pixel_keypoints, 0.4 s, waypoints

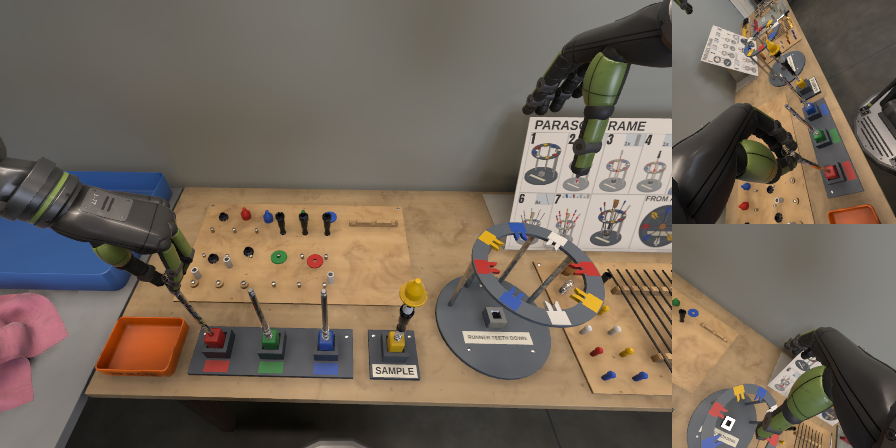R 252 -106 370, 0 66 75, 0 -75 66, 96, tips 15 -12 123, 21 106 124, 4 106 125, -13 107 122, -28 104 102. L -221 68 418, 0 66 75, -99 12 -11, 2, tips 15 -39 125, 25 -58 127, 6 -53 125, -10 -43 56, -22 -42 51. Base. Head 0 49. Camera 620, 0 -66 -75

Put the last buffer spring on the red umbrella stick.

R788179500 L336525797354624680365621678t504488496i497513496m500500500r500500500l501501501
